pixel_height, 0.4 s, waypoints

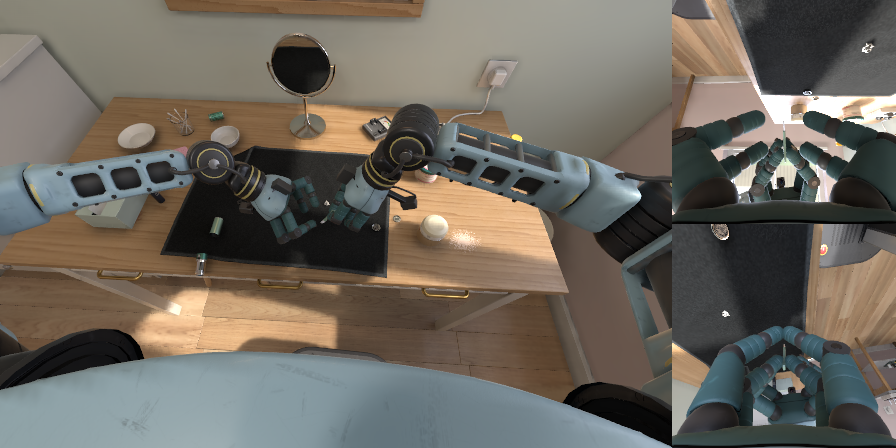R 11 462 282, -41 91 0, -19 -9 -98, 0, tips 19 -7 131, 19 6 130, -19 8 131, -19 -8 131. L -47 487 288, 70 71 -7, 10 0 99, 33, tips 19 24 111, 19 -24 111, -19 -24 111, -19 24 111. Base. Head 6 60. Camera 617, 0 87 49, 100 0 0

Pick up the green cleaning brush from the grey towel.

R340215155500500500500t500502499i500497499m500495498r500505498 L312218129500499501579t500539521i500459520m500457520r500542520 B500500500
